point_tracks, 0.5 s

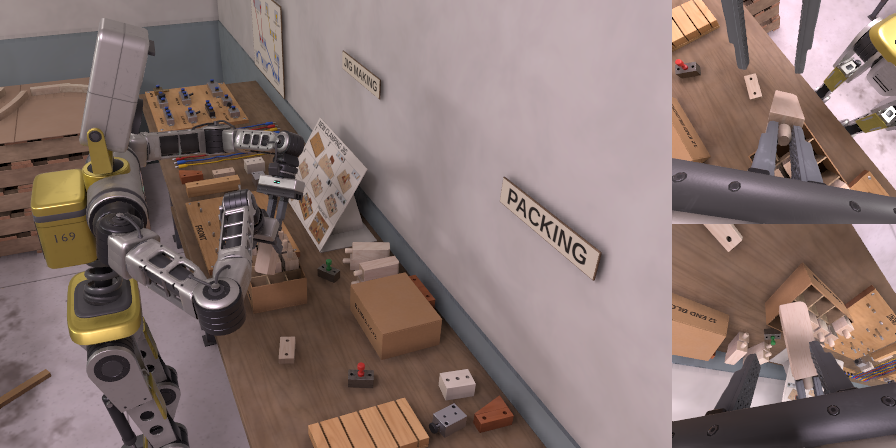R -169 52 1578, 18 45 88, -94 -17 28, 58. L -158 2 1656, -19 98 -2, -89 -16 43, 15. Base. Camera 1136, 0 -85 -53
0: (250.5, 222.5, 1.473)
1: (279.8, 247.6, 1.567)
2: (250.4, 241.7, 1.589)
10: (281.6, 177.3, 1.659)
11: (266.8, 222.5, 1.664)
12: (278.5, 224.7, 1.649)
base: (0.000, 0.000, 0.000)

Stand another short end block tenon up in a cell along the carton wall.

0: (250.3, 222.6, 1.473)
1: (279.7, 247.7, 1.567)
2: (250.4, 241.8, 1.589)
10: (252.2, 162.2, 1.663)
11: (250.9, 204.5, 1.718)
12: (253.8, 207.1, 1.702)
